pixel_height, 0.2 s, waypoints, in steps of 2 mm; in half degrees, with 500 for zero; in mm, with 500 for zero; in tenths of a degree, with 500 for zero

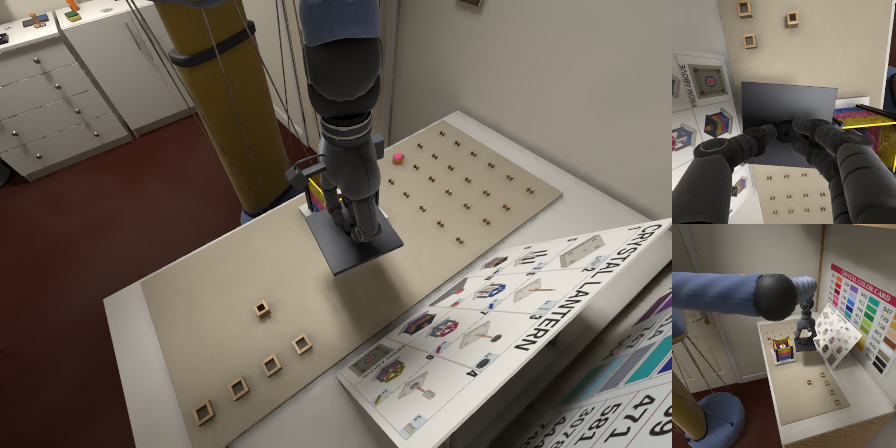R -3 413 319, 1 100 0, -42 1 91, 19, tips 0 -21 177, 15 20 178, -15 20 178. Base. Camera 1472, -6 79 61, 100 7 0

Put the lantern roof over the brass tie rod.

R348197543500534500485t500512496i500491497m500490497 B500500500
